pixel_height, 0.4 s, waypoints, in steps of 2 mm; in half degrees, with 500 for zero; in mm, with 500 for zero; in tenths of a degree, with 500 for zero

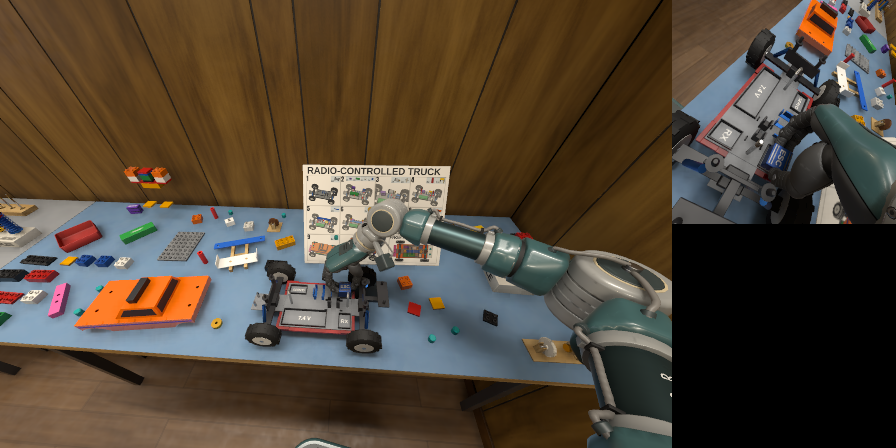R 20 500 313, 10 99 -11, -99 10 3, 25, tips 14 25 124, 23 66 125, 6 65 125, -10 43 56, -22 42 51. Base. Camera 1394, 0 67 74, 100 0 0

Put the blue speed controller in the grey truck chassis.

R343285446500500500486t501504499i500498499m500497499r500500500l501500500
